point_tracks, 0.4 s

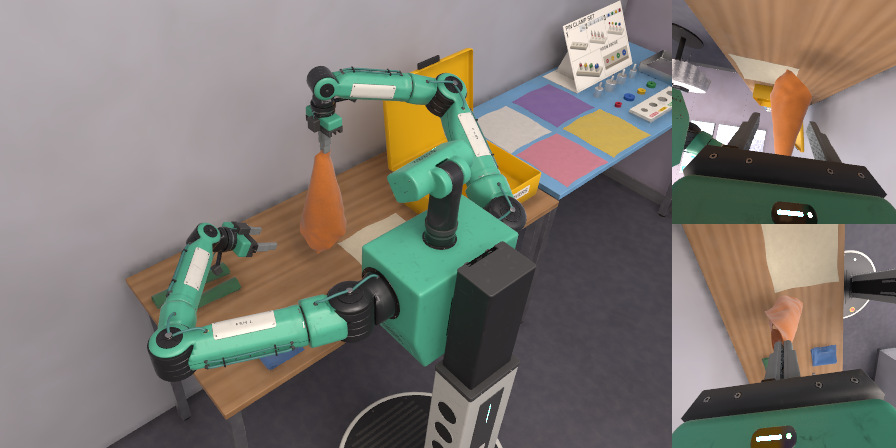R -32 -217 1836, 2 74 67, 60 53 -60, 2. L -204 41 1840, 69 0 72, -61 -53 58, 70. Base. Camera 1519, -1 -74 -67
0: (322.6, 110.8, 1.755)
1: (321.7, 145.1, 1.843)
2: (326.2, 148.6, 1.830)
10: (229.6, 238.3, 1.753)
11: (255.1, 229.0, 1.866)
12: (272.4, 246.1, 1.814)
base: (0.000, 0.000, 0.000)

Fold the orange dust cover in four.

0: (324.0, 111.5, 1.753)
1: (323.0, 146.1, 1.839)
2: (327.7, 149.0, 1.828)
10: (231.9, 238.6, 1.762)
11: (257.6, 228.4, 1.873)
12: (274.8, 245.3, 1.820)
